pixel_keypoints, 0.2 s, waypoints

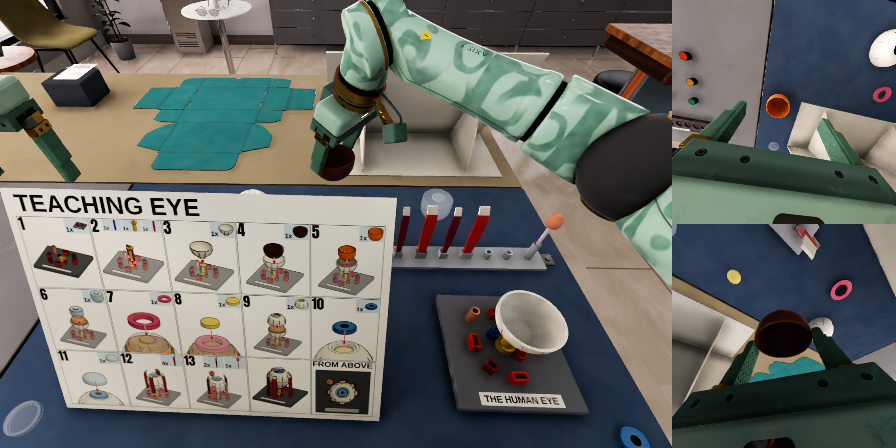R -4 -121 539, -25 46 85, -64 59 -50, 75. L -422 -74 433, -1 68 73, 100 3 -2, 100. Base. Camera 487, 0 -67 -74

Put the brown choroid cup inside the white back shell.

R544284403527363421500407405 L129287500 B500500500
